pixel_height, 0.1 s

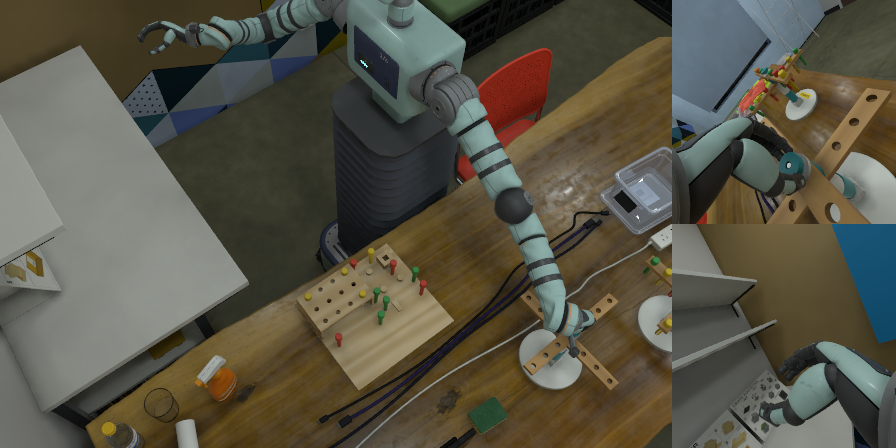R -549 1229 1282, -81 23 -55, -59 -15 80, 42, tips 13 12 104, 18 67 105, 3 67 105. L 576 1564 575, 0 100 0, -89 0 -45, 27, tips 13 -19 105, 18 -58 105, 3 -58 106. Base. Camera 1809, -2 87 50, 100 3 0

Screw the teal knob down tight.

R146043580500500500501i500500500m500500500 L574329245500501500483t501491498i499506499m500503499 B500500500
